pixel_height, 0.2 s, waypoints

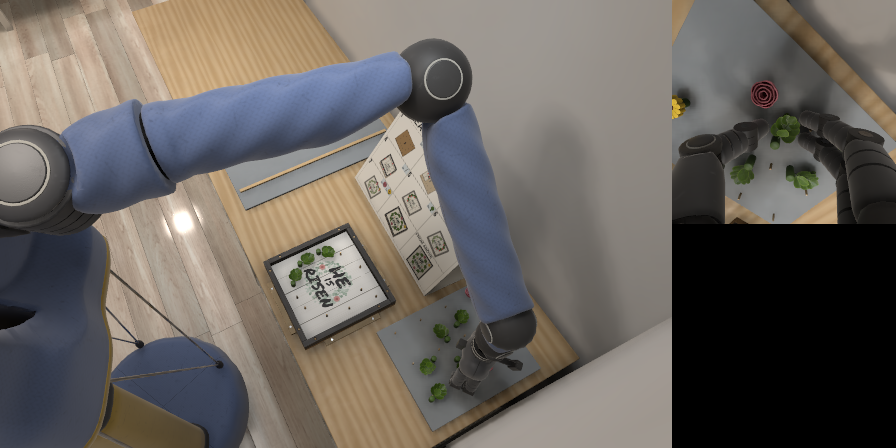R 292 1154 272, 1 100 3, -43 4 -90, 37, tips 0 -30 176, 15 29 179, -15 29 179. Base. Camera 1187, -1 87 50, 100 2 0

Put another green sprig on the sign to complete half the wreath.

R466365034500500500494t500504500i500494499m500494499 B500500500
